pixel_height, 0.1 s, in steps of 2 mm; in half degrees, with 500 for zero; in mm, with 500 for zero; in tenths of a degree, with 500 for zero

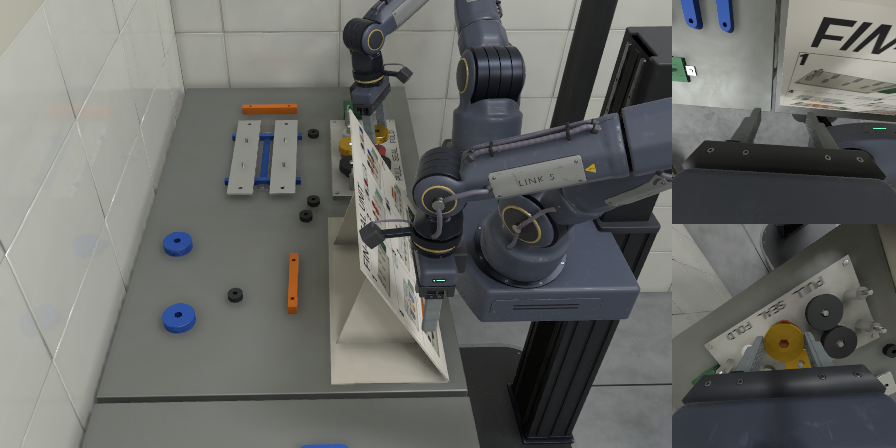R 96 819 1280, 16 98 -8, -41 -1 -91, 57. L 134 715 654, 0 100 0, -3 0 100, 65. Base. Camera 1759, 0 65 76, 100 0 0

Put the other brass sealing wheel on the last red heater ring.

R375130469500500500490 L425303522500500500500 B500500500
